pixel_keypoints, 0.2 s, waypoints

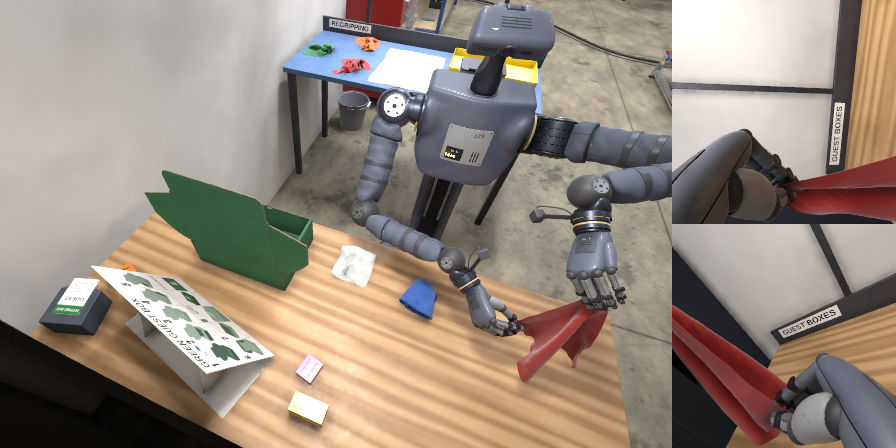R 454 256 835, 88 46 5, -34 71 -61, 0, tips 15 40 125, 22 51 126, 4 48 126, -13 47 122, -28 49 109. L 506 155 649, 39 91 10, 73 -38 57, 0, tips 15 -42 124, 23 -52 126, 4 -48 126, -13 -47 121, -28 -49 109. Base. Camera 962, 2 -65 -76

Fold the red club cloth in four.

R638614497678642499677653499t501515495i498490496m501495497r500500500l500500500 L742534496760612504757621503t502486495i498510496m500504498r500500500l500499500 B500500500
